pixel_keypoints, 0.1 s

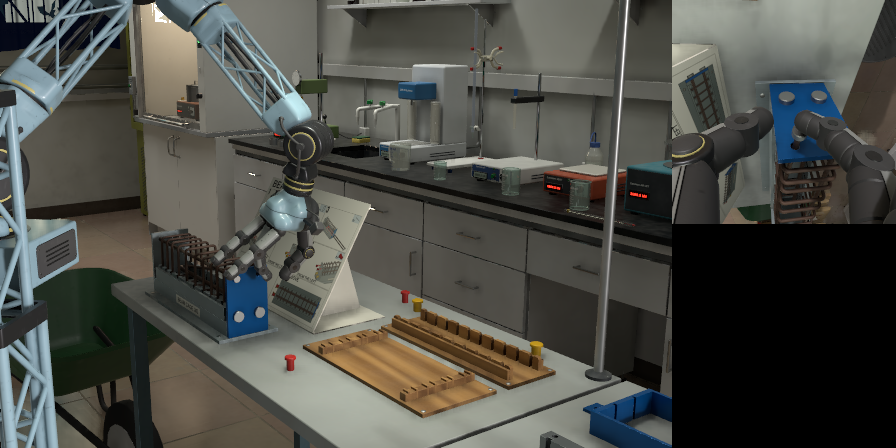R -121 95 1705, -25 91 34, -82 -1 -57, 18, tips 0 -22 176, 30 123 158, 0 20 179, -30 124 157. Base. Camera 621, 0 -97 -23

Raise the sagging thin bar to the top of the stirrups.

R454471497447551495433552497t500499499i500502498m500500499r500499501 B500500500
